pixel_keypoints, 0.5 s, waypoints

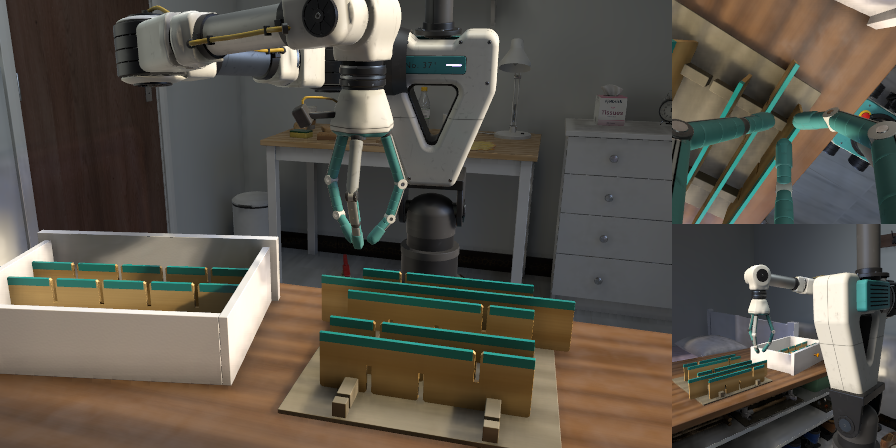R 35 17 886, 0 96 29, 24 -29 93, 19, tips 0 -16 199, 14 8 200, -13 8 199. Camera 409, 0 -96 -29

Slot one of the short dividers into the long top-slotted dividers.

R588417514582550512587534515t500500500i500500500m500500500
